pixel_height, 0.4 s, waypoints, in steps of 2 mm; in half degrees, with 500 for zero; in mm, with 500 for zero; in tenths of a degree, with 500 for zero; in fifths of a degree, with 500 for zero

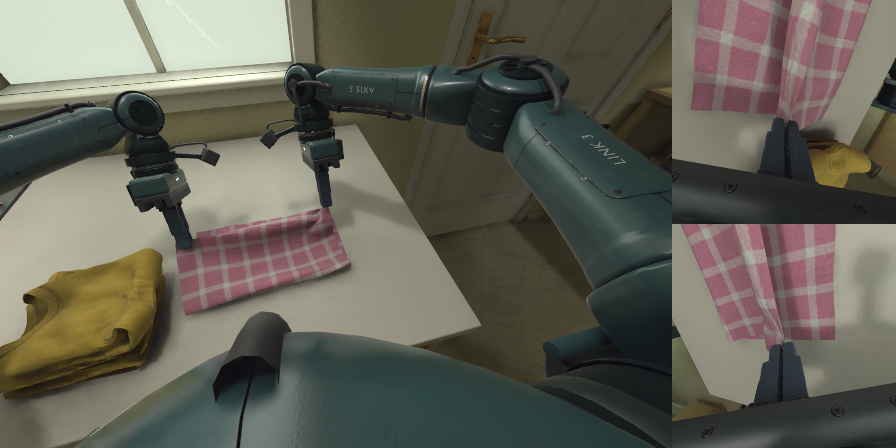R -21 359 383, 13 91 -38, -29 40 87, 1. L -272 366 285, 15 87 -46, 27 -49 -83, 2. Base. Head -14 48. Camera 1229, 0 75 66, 100 0 0

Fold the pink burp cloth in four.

R322202418496500498499 L190238418492500498498 B500500500
